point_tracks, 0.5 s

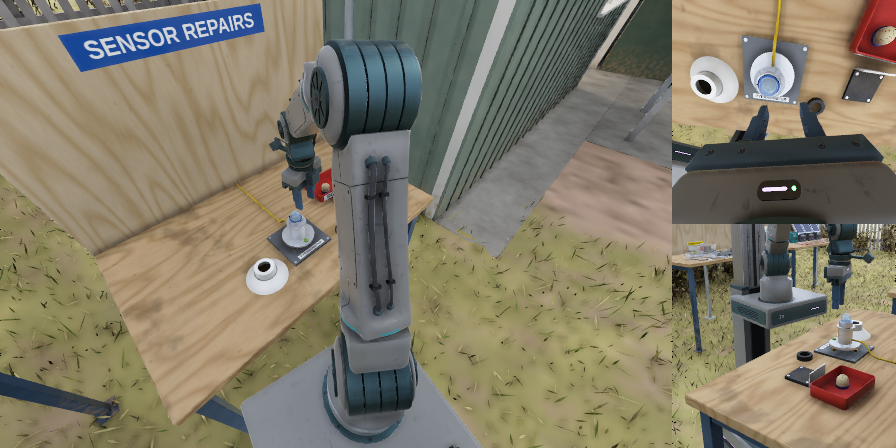R -88 -69 771, 0 67 74, 54 -62 57, 44. Base. Camera 694, 0 -67 -74
0: (300.2, 163.7, 0.682)
1: (297.1, 205.4, 0.752)
2: (310.8, 192.5, 0.789)
base: (0.000, 0.000, 0.000)

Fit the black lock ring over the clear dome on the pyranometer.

0: (338.7, 168.3, 0.725)
1: (341.8, 211.4, 0.784)
2: (334.6, 191.6, 0.843)
